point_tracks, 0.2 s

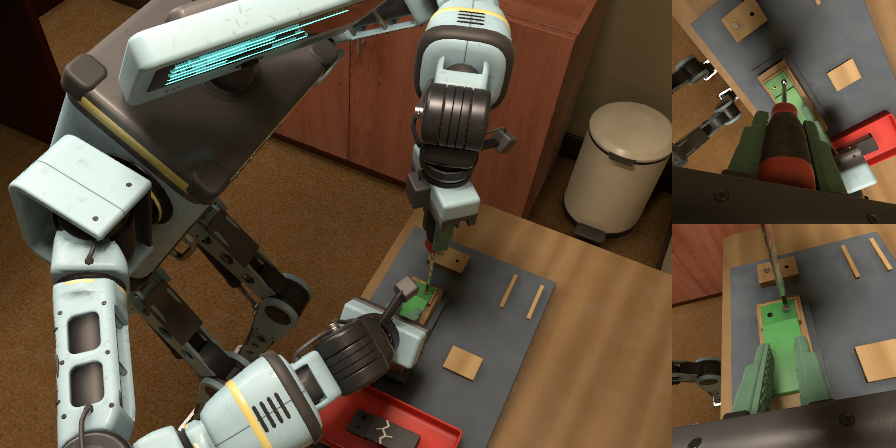R 101 129 1048, 40 -14 91, 87 36 -33, 20. L 135 11 976, 0 63 77, 26 75 -61, 29. Base. Camera 1821, 0 -64 -77
0: (375.9, 335.3, 0.939)
1: (392.4, 306.3, 1.054)
2: (417.1, 317.3, 1.041)
10: (445.3, 169.7, 0.884)
11: (441.2, 244.9, 0.962)
12: (428.7, 217.6, 0.991)
base: (0.000, 0.000, 0.000)

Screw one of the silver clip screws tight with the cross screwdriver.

0: (376.1, 335.6, 0.940)
1: (392.4, 306.9, 1.055)
2: (417.1, 317.9, 1.042)
10: (444.7, 172.5, 0.889)
11: (436.9, 238.8, 0.976)
12: (431.8, 227.7, 0.988)
